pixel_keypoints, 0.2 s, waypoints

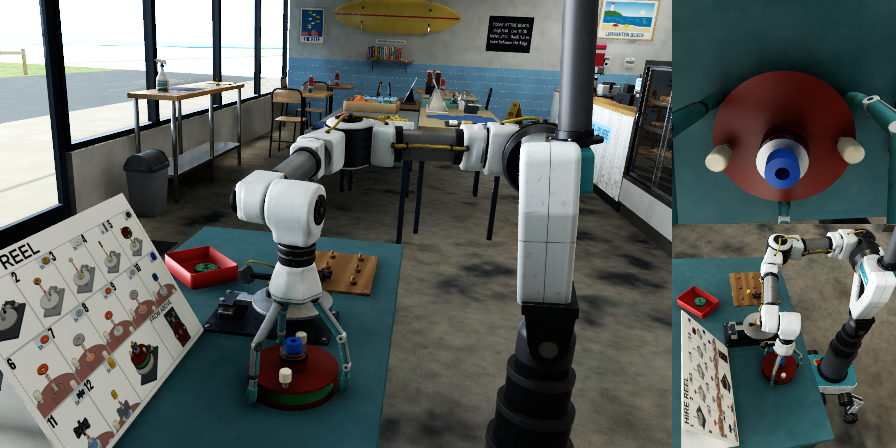R -72 251 957, -5 95 30, 67 -19 72, 160, tips 0 -87 199, 75 43 200, -74 43 199. Base. Camera 540, 5 -95 -29

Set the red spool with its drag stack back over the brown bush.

R458626500418753507489697494t500512501i491495500m509494500 B500500500
